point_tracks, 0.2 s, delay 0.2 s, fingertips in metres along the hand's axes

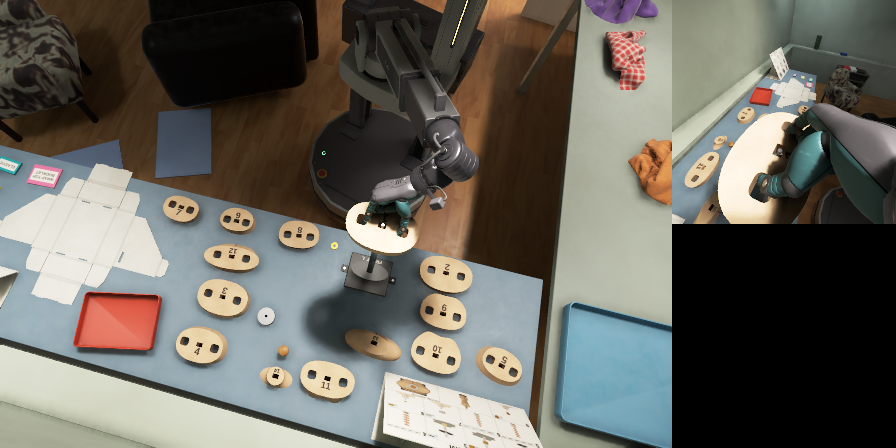R 105 2 1027, -13 74 66, -95 -27 12, 37, tips 22 7 123, 18 85 123, 7 32 70, -8 28 65, -17 31 57. Base. Camera 2178, 0 -34 -94
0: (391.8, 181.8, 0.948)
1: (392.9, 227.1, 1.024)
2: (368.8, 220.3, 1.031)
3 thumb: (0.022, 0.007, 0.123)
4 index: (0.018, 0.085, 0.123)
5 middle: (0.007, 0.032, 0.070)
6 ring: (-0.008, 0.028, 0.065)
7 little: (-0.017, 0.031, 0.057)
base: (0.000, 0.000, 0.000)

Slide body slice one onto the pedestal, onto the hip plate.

0: (391.6, 182.8, 0.950)
1: (389.9, 226.6, 1.027)
2: (372.1, 221.9, 1.032)
3 thumb: (0.019, 0.046, 0.113)
4 index: (0.018, 0.048, 0.117)
5 middle: (0.007, 0.032, 0.071)
6 ring: (-0.008, 0.028, 0.063)
7 little: (-0.016, 0.031, 0.058)
